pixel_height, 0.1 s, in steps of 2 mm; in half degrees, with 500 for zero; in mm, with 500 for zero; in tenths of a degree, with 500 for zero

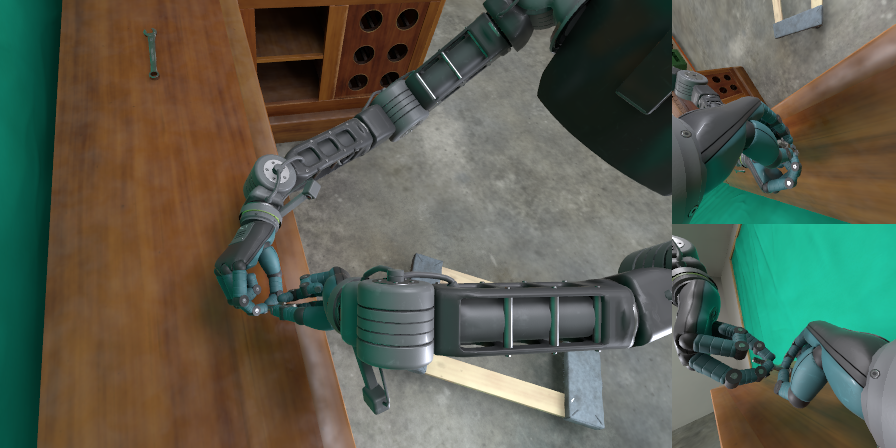R -29 574 184, 33 42 -85, -62 -58 -53, 0, tips 18 35 106, 20 50 107, 6 45 63, -10 43 56. L -3 551 190, -82 56 10, -50 -62 -60, 4, tips 15 -38 123, 24 -58 125, 6 -58 124, -10 -42 56. Base. Camera 1629, 11 85 51, 99 -13 0

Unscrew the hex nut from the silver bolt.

R263315528500500500500t504519490i505480481m500500500r500500500 L284306539548468494496t501489496i499505498m500505498r500500500 B500500500
